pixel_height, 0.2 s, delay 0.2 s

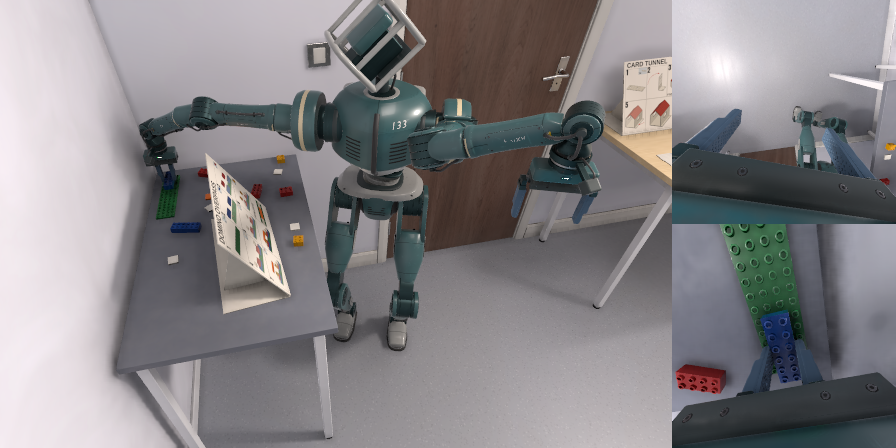R -671 915 1297, 0 100 0, -98 0 -20, 30. L 421 570 650, 0 100 0, -98 0 20, 110. Base. Camera 947, -2 67 74, 100 3 0

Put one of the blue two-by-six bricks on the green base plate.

R168177030500500500512 L545212377 B500500500
